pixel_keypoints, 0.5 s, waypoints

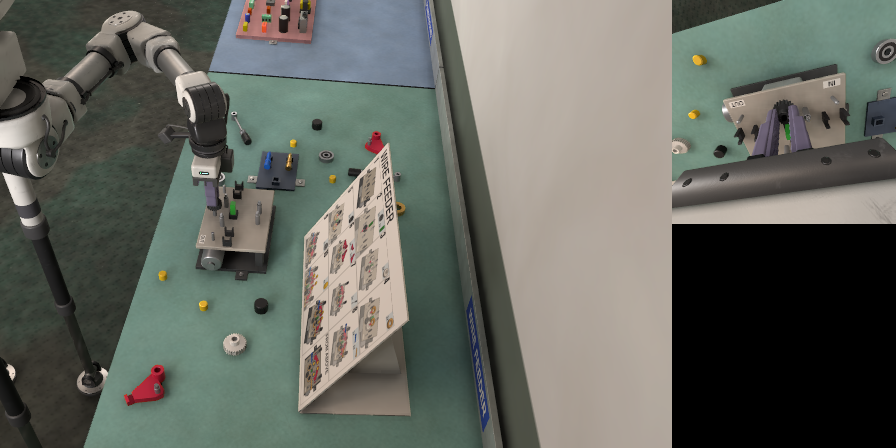R -249 -56 1343, -6 72 69, 3 -69 72, 14. Base. Camera 1016, 7 -72 -69

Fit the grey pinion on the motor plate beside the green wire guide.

R373393506376468509378458502
